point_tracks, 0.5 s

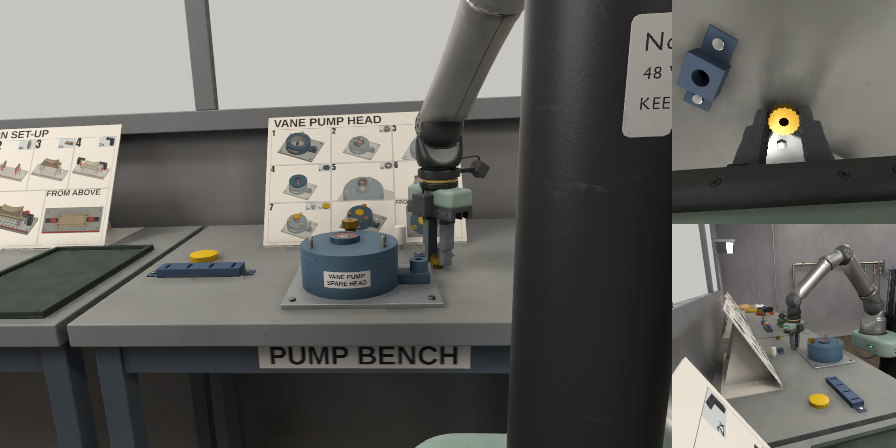R 177 55 844, 4 97 22, 50 17 -85, 26. Camera 272, -4 -97 -22
0: (437.6, 186.3, 0.817)
1: (428.2, 251.9, 0.864)
2: (446.5, 258.0, 0.824)

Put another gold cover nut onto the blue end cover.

0: (427.5, 157.9, 0.784)
1: (422.1, 229.6, 0.817)
2: (432.8, 231.0, 0.804)
